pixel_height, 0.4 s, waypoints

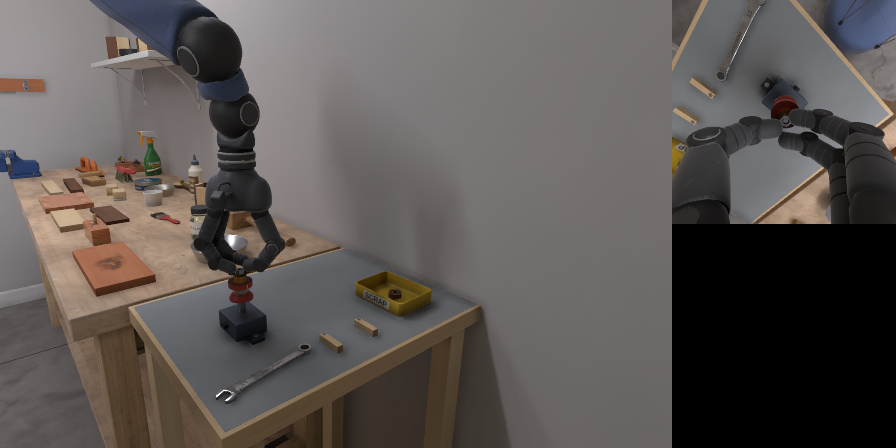R -160 292 680, -1 100 -1, -97 -1 23, 0, tips 0 -13 159, 15 15 161, -15 4 157. Base. Camera 405, 0 29 96, 100 -1 0

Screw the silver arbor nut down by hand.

R243269113499590499501t500505496i500494497m500500500 B500500500
